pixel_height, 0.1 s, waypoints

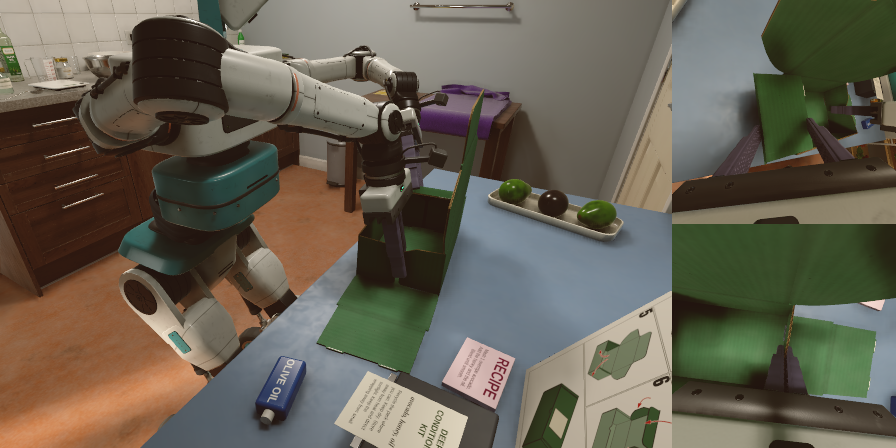R 117 400 570, 21 97 -9, -40 0 -92, 2. L 185 350 809, 9 76 -64, -33 -58 -74, 83. Base. Camera 438, 0 48 88, 100 -1 0

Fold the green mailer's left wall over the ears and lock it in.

R399268037501500500498 L412196083505500499489 B500500500
